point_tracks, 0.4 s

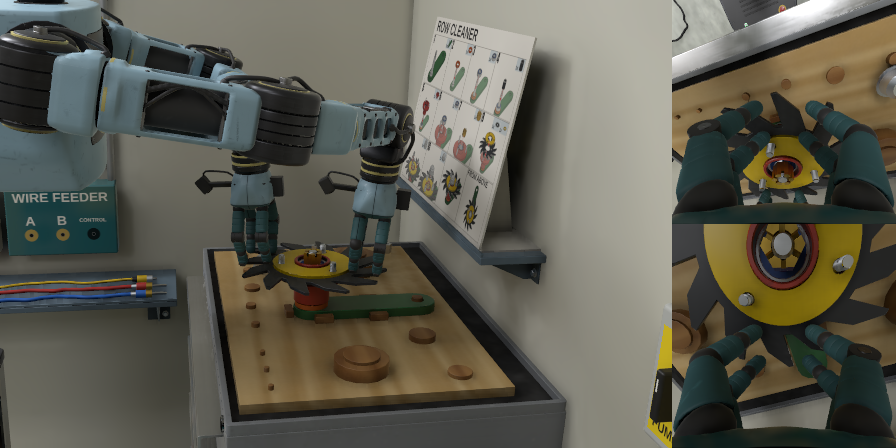R 50 56 1322, -12 94 30, 12 -29 95, 42, tips 19 -29 131, 19 29 131, -19 28 131, -19 -28 131. L -126 43 1341, 5 96 29, 12 -29 95, 42, tips 19 29 131, 19 -29 131, -19 -23 130, -19 24 130. Base. Camera 563, 4 -95 -30
0: (376.3, 186.3, 1.286)
1: (364.4, 265.0, 1.293)
2: (367.7, 252.1, 1.352)
3: (0.019, -0.029, 0.131)
4: (0.019, 0.029, 0.131)
5: (-0.019, 0.028, 0.131)
6: (-0.019, -0.028, 0.131)
10: (251.2, 177.7, 1.307)
11: (261.0, 243.9, 1.370)
12: (253.0, 256.1, 1.312)
13: (0.019, 0.029, 0.131)
14: (0.019, -0.029, 0.131)
15: (-0.019, -0.023, 0.130)
16: (-0.019, 0.024, 0.130)
base: (0.000, 0.000, 0.000)

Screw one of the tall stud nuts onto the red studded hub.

0: (378.0, 186.2, 1.286)
1: (366.2, 264.9, 1.293)
2: (369.3, 252.1, 1.351)
3: (0.019, -0.028, 0.131)
4: (0.019, 0.029, 0.130)
5: (-0.019, 0.029, 0.131)
6: (-0.019, -0.029, 0.131)
10: (249.4, 177.4, 1.307)
11: (259.2, 243.5, 1.371)
12: (251.1, 255.9, 1.312)
15: (-0.019, -0.029, 0.131)
16: (-0.019, 0.029, 0.131)
